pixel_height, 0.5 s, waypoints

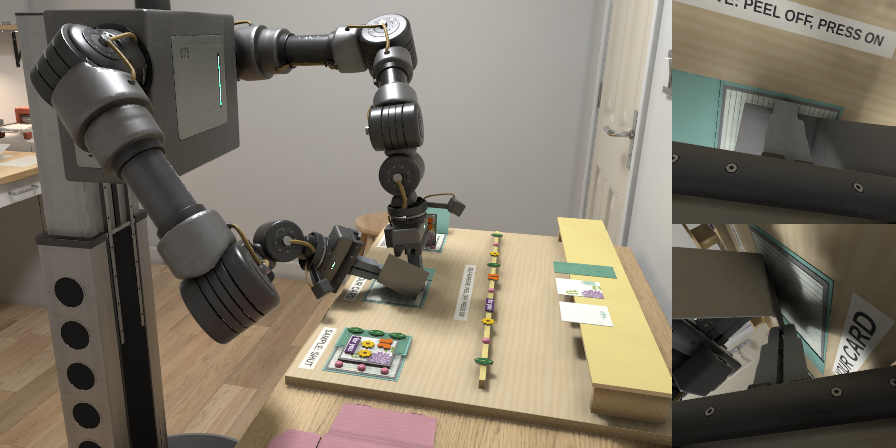R 85 427 1053, 88 39 28, -44 89 12, 2. L 150 439 1033, 17 98 -4, -27 0 -96, 0. Base. Camera 474, 0 30 95, 100 0 0

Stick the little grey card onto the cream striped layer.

R373272045501499502512 L418286029500500500500 B500500500
